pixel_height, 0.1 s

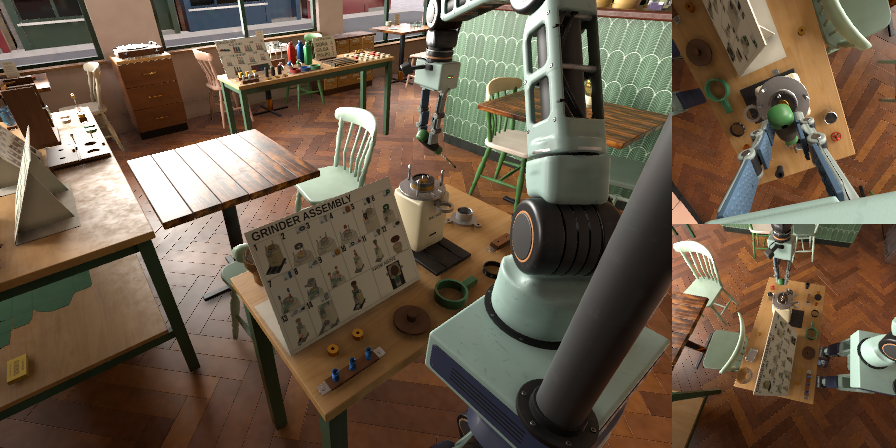R 234 376 964, -4 100 -2, -48 0 88, 32. Base. Camera 734, -2 57 82, 100 3 0

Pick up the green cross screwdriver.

R439133365493521513468 B500500500
